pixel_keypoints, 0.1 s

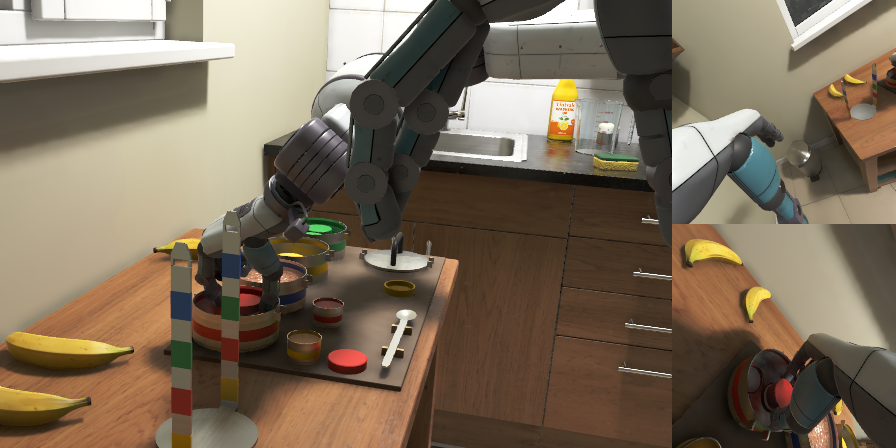R -133 105 1071, 3 83 56, -97 -11 21, 30, tips 20 23 153, 22 92 155, 9 56 79. L 95 -9 366, -5 96 26, 99 7 -9, 119, tips 22 14 152, 30 -130 154, 6 -130 154. Base. Camera 447, 5 -96 -26

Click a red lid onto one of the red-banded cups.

R395502491422612491385604492t500500500i500500500m500500500 L726108500 B500500500
